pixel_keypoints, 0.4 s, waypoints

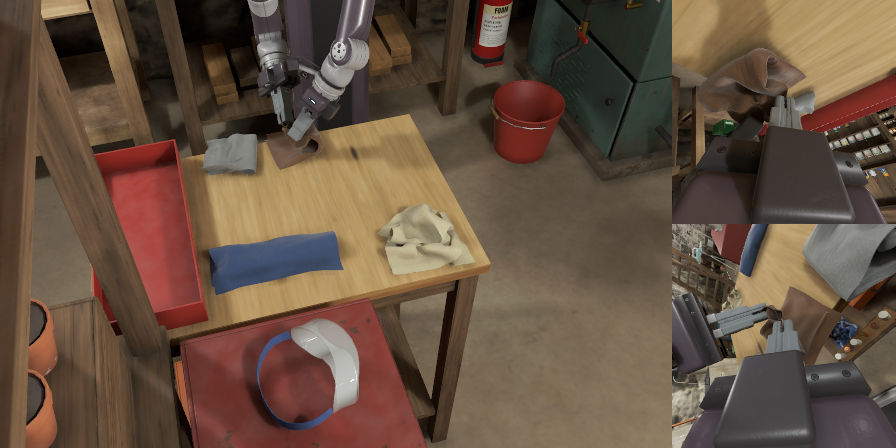R -117 -243 1608, 19 95 -24, -69 30 66, 3. L -89 -205 1562, -53 67 52, -37 37 -85, 2. Base. Camera 1874, -3 -68 -74

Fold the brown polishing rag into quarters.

R435279502445348505442352503 L479309503453374505454370501 B500500500
